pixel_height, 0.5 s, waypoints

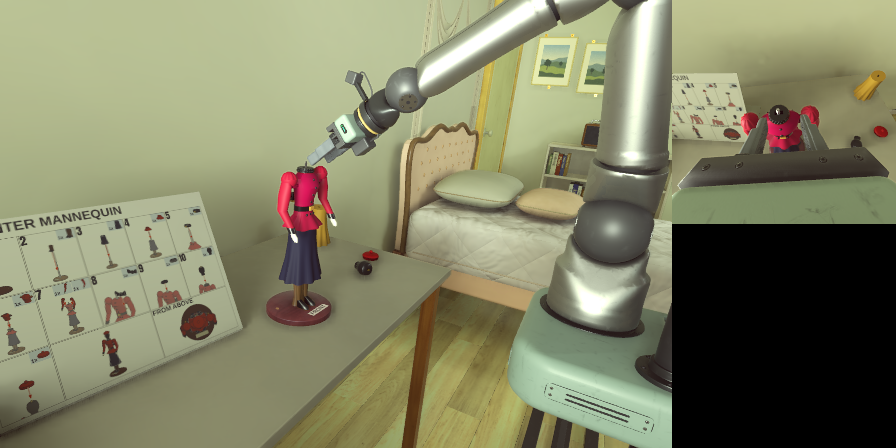R -19 131 901, -64 63 43, 55 0 83, 47. Base. Camera 487, 2 29 96, 100 -7 0

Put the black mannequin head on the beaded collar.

R366212220504536504500 B500500500
